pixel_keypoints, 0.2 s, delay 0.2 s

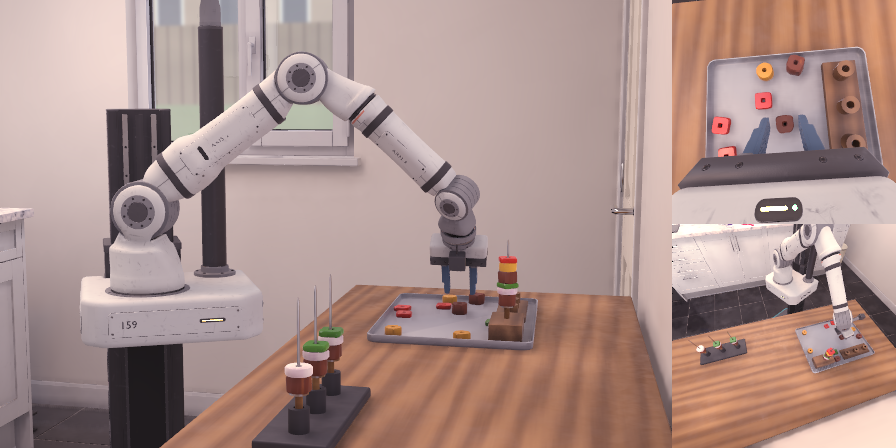R 254 129 1974, 10 80 59, 98 3 -21, 41. Base. Camera 432, 0 -99 -12

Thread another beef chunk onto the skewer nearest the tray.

R623548503609615502636617504 B500500500
